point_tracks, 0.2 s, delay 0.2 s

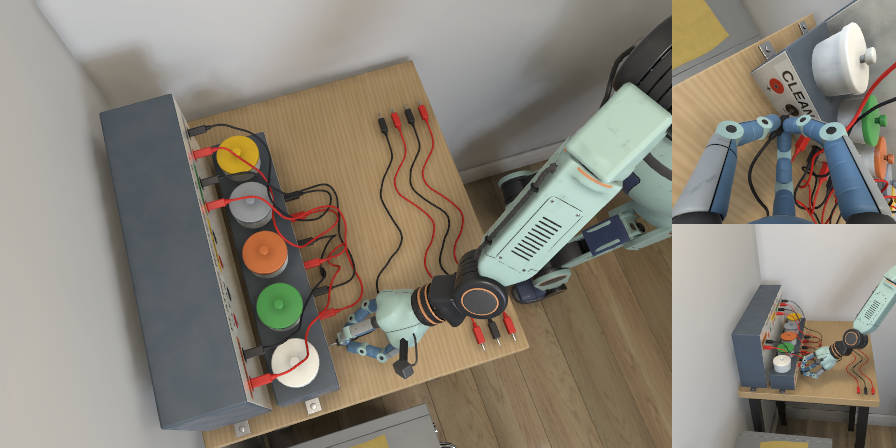R 21 185 969, -72 41 56, -55 -83 -10, 7, tips 0 -13 146, 7 4 143, -12 7 146. Camera 1026, -2 -33 -94
0: (406.3, 313.4, 0.902)
1: (352.5, 344.3, 0.971)
2: (343.3, 330.7, 0.968)
3: (0.000, -0.013, 0.146)
4: (0.007, 0.004, 0.143)
5: (-0.012, 0.007, 0.146)

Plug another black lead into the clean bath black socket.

0: (402.7, 314.3, 0.901)
1: (348.0, 343.4, 0.970)
2: (341.2, 333.4, 0.968)
3: (0.000, -0.008, 0.143)
4: (0.006, 0.004, 0.143)
5: (-0.007, 0.000, 0.143)
